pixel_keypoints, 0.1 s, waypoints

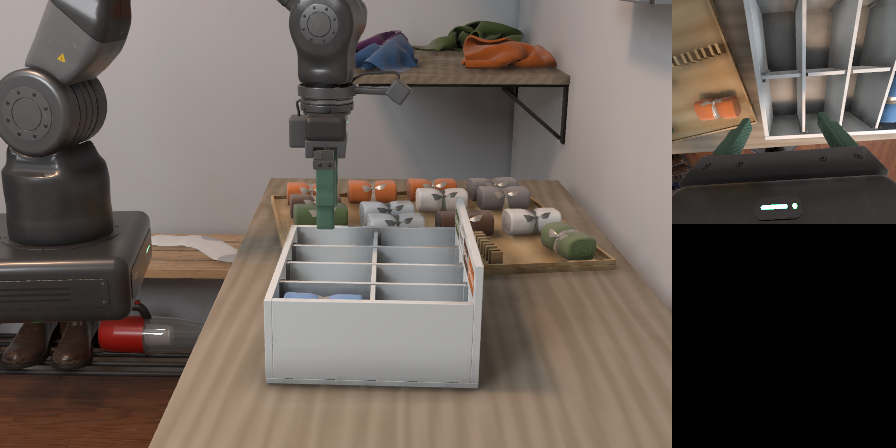R -11 -21 1118, 0 96 28, -3 28 -96, 96. Base. Camera 419, 0 -96 -28

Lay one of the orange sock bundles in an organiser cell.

R489331524492453522487490525 B500501500
